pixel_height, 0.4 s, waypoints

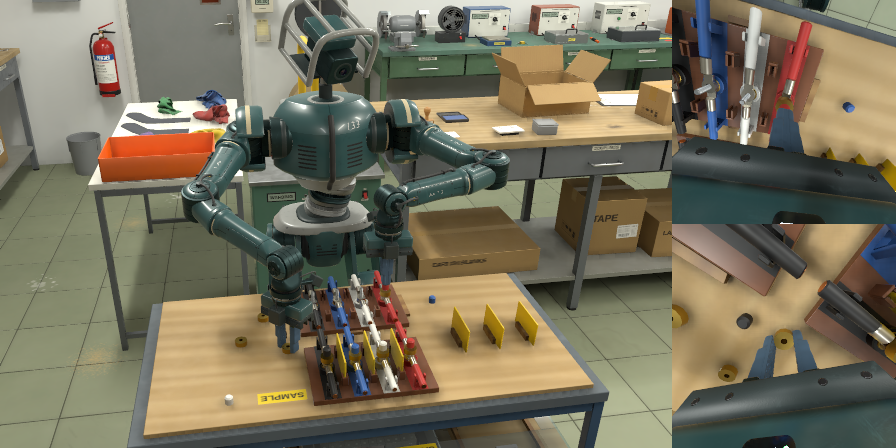R -109 870 1179, -1 100 0, 82 1 -57, 25. L 121 806 1354, -2 100 -2, 99 2 16, 0. Base. Camera 903, 0 44 90, 100 0 0

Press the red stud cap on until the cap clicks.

R299321076501468499492 L389269124502492499500 B500500500
